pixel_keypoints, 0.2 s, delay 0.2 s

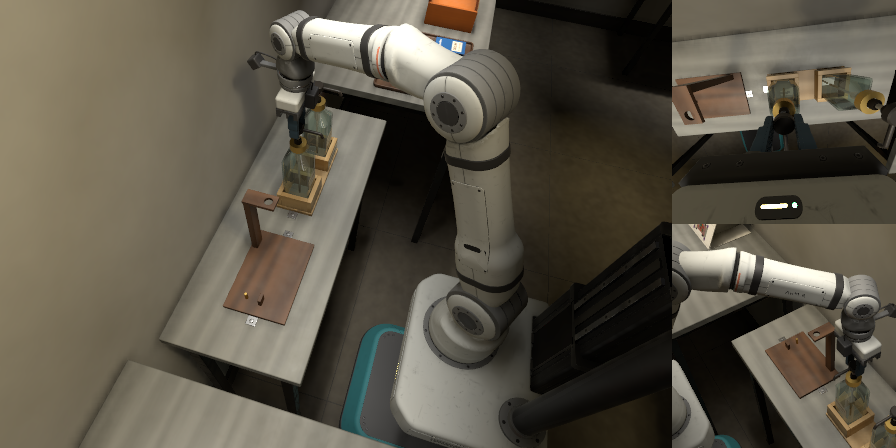R -87 -216 966, -5 55 83, 29 -79 54, 29. Camera 948, 5 -55 -83

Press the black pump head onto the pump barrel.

R459289500456370495465340505
